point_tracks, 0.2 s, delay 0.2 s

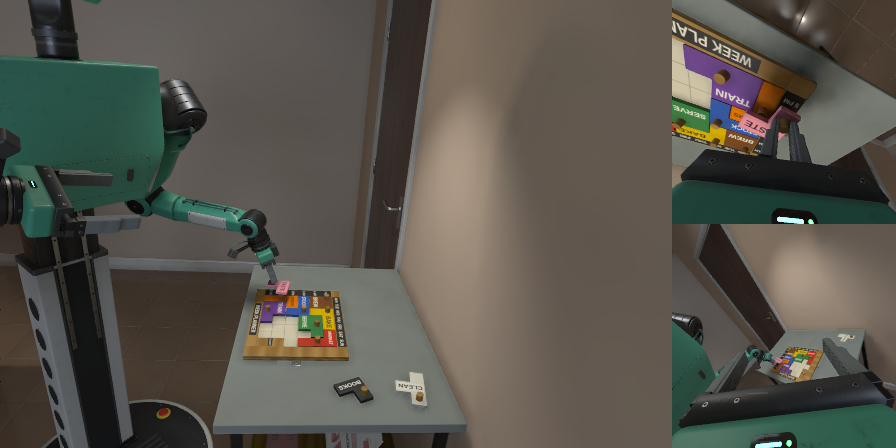R -337 -37 614, 66 -5 75, 64 57 -52, 110. L -209 178 1326, 24 86 44, -34 -35 87, 15. Base. Camera 727, 7 -93 -36
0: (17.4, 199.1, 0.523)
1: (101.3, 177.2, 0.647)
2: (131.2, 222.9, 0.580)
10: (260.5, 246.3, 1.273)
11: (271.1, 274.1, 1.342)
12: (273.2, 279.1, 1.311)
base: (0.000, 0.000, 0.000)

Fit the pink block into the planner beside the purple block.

0: (17.2, 199.4, 0.523)
1: (101.1, 177.4, 0.647)
2: (131.1, 223.1, 0.580)
10: (264.5, 261.6, 1.176)
11: (275.6, 291.4, 1.241)
12: (277.6, 294.7, 1.224)
